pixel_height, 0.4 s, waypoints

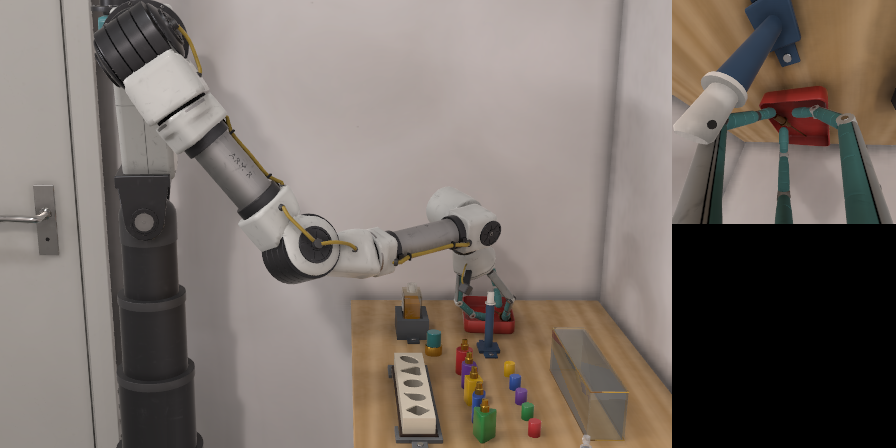R 321 646 1718, 38 82 43, -65 -10 76, 29, tips 0 -21 200, 18 11 200, -18 10 200. Base. Camera 684, 0 26 97, 100 0 0

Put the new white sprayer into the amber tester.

R495285103472470503499t500500500i499499500m500500500 B500500500
